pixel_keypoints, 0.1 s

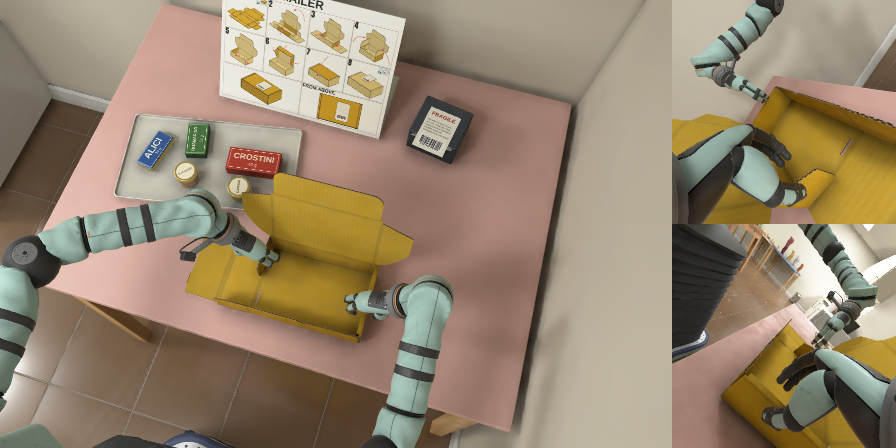R 60 181 1230, -6 37 93, -95 -30 6, 32, tips 12 17 104, 18 62 105, 3 62 105. L -163 71 1273, 5 26 96, -93 -35 14, 32, tips 12 -17 105, 18 -61 105, 3 -62 105. Base. Camera 2080, 0 -38 -93

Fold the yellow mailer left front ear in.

R534608495538636495516624495t500501500i500501500m500501500 L410526489408538491433553490t500505500i500495500m500495500 B500500500
